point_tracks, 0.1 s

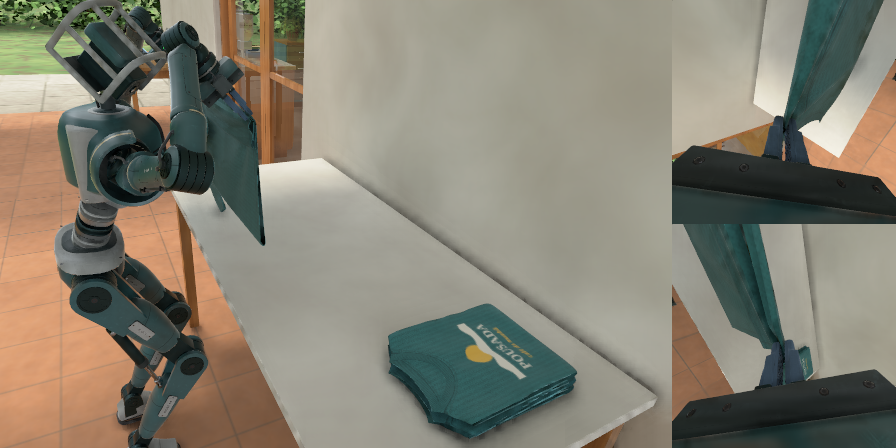R -217 -265 1102, 53 58 62, 71 -70 5, 5. L -512 -526 1590, 53 57 63, -71 70 -4, 6. Base. Camera 757, 6 -89 -45
0: (208.9, 72.5, 1.028)
1: (240.2, 115.5, 1.102)
2: (247.9, 108.2, 1.103)
10: (159.2, 41.4, 1.514)
11: (183.3, 72.5, 1.589)
12: (188.7, 67.4, 1.590)
base: (0.000, 0.000, 0.000)

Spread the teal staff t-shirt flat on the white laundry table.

0: (194.8, 68.3, 1.011)
1: (230.4, 110.0, 1.085)
2: (238.1, 101.5, 1.085)
10: (149.1, 38.2, 1.497)
11: (175.9, 68.3, 1.573)
12: (181.2, 62.3, 1.573)
